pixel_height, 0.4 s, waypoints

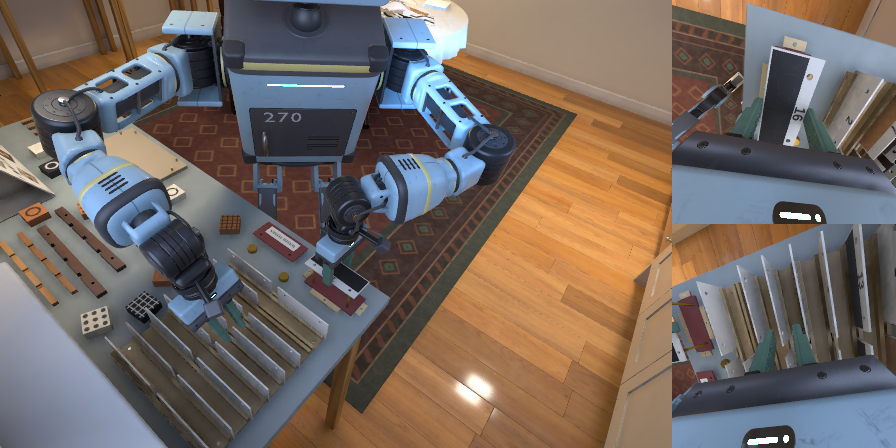R -137 671 371, 35 93 -11, -62 15 -77, 24. L 61 693 534, -1 100 0, -63 -1 -78, 57. Base. Camera 767, 6 71 70, 100 -8 0

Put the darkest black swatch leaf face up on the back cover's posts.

R222340090487500510500 L337270070501500499494 B500500500
